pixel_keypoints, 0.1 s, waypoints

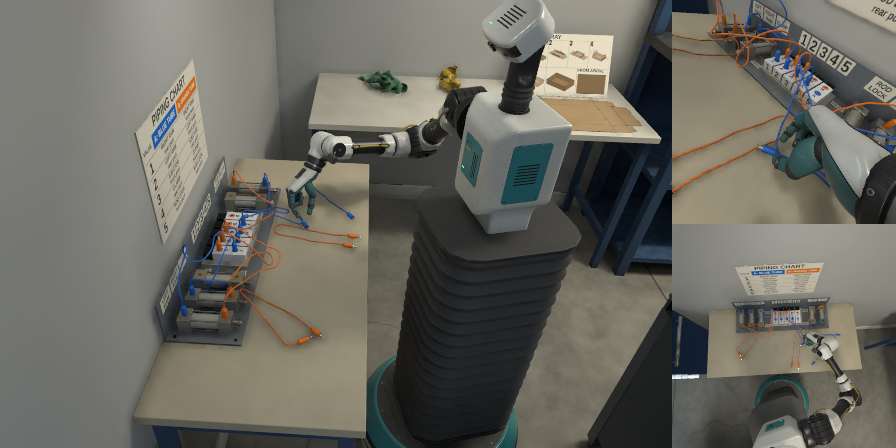R -102 -36 1605, 12 94 33, -91 23 -33, 12, tips 15 28 124, 15 66 125, 6 44 73, -10 40 65, -21 39 59. Base. Camera 1864, 2 -79 -61

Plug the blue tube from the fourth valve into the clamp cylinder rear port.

R461435500474488503462493499t500500500i500500500m500500501r500500501l500500500 B500500500
